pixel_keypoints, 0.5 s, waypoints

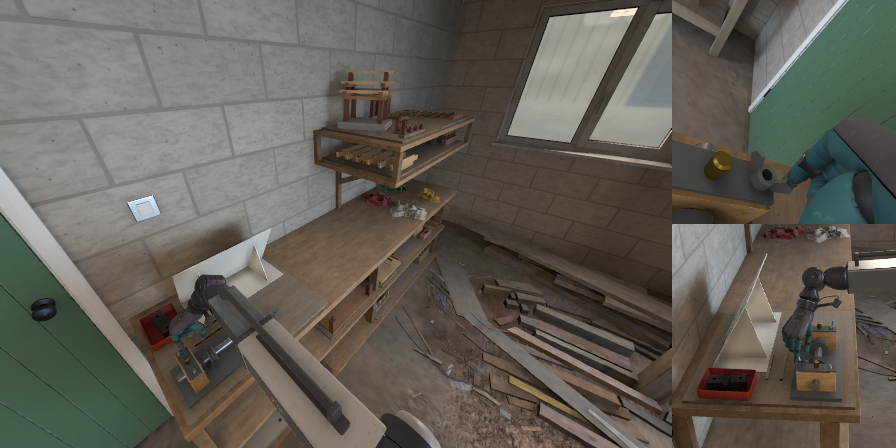R -485 390 804, 0 84 54, -92 20 -33, 27, tips 15 16 122, 15 81 123, 6 36 87, -9 31 78, -18 32 70. Base. Camera 1684, 0 -85 -53

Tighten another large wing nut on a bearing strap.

R343653459362685460349691464t500500500i499497500m500500500r500500499l500500501 B500500500
